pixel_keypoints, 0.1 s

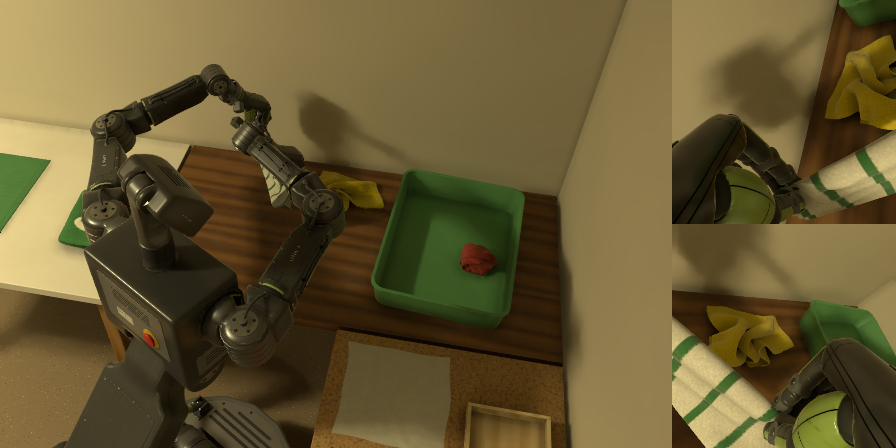R -130 -119 1859, -1 68 73, 83 -40 39, 2, tips 15 32 125, 21 49 125, 3 50 126, -13 47 122, -27 49 109. L -219 -264 1997, -3 69 72, -88 33 -35, 2, tips 16 -36 126, 22 -51 126, 4 -54 125, -13 -47 122, -27 -49 109. Base. Camera 2248, 2 -69 -72

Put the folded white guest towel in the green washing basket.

R448380499448433500452430498t501517495i499493497m501494497r500500500l500501500 L420308499420360500424358499t500484495i499510496m500503499r500499500l500500500 B518502428
